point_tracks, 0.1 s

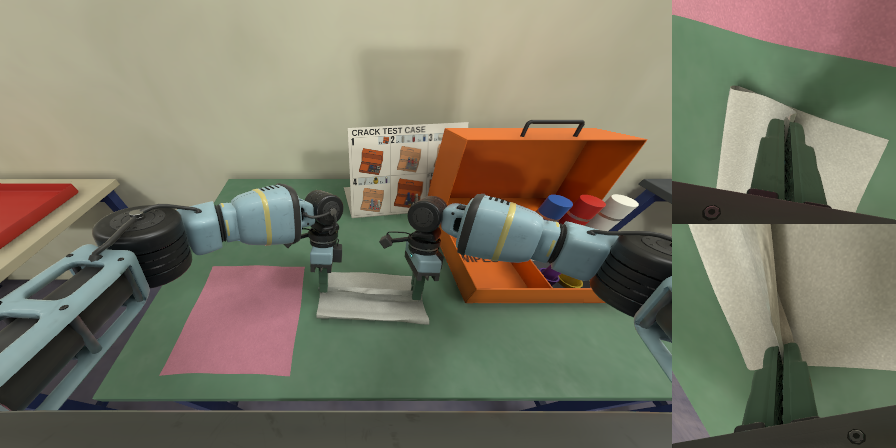R 199 173 559, -1 94 34, 4 -34 94, 2. L -31 158 572, -1 94 33, 5 -33 94, 3. Base. Head 0 44. Camera 549, 0 -72 -70
0: (421.5, 249.1, 0.519)
1: (416.3, 295.3, 0.549)
2: (413.6, 289.7, 0.570)
10: (322.4, 242.1, 0.532)
11: (323.2, 282.5, 0.583)
12: (322.2, 287.7, 0.561)
base: (0.000, 0.000, 0.000)
head: (0.001, 0.769)

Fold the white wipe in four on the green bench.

0: (418.6, 246.6, 0.539)
1: (414.4, 292.4, 0.564)
2: (411.6, 286.6, 0.588)
10: (323.5, 239.9, 0.553)
11: (323.9, 279.7, 0.602)
12: (323.0, 285.0, 0.578)
head: (0.001, 0.770)
